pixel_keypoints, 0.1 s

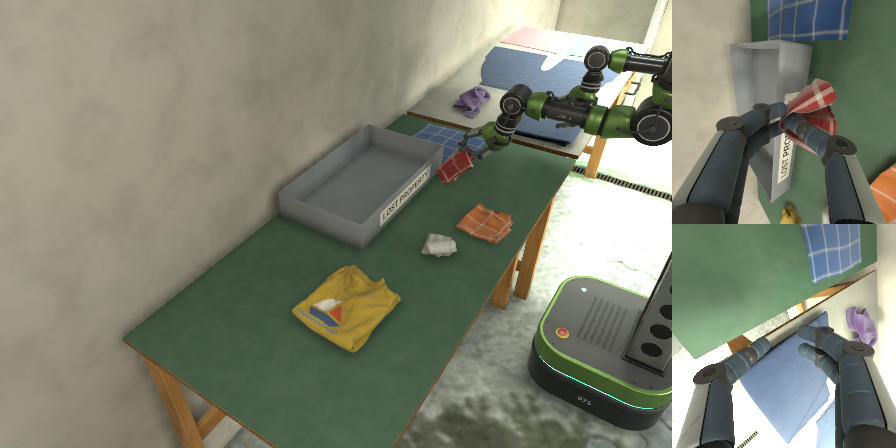R 762 -364 1805, -46 45 77, -52 -83 19, 30, tips 0 -24 145, 12 23 147, -12 23 147. L 404 -238 1631, -61 21 77, 53 83 19, 0, tips 0 8 145, 12 -5 146, -12 -4 146. Base. Camera 1004, -4 -78 -62

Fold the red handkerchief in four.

R745310500722353500711332501t500500500i500500500m500501500 L659366500628390500625382500t500486493i500512495m500511495 B500500500
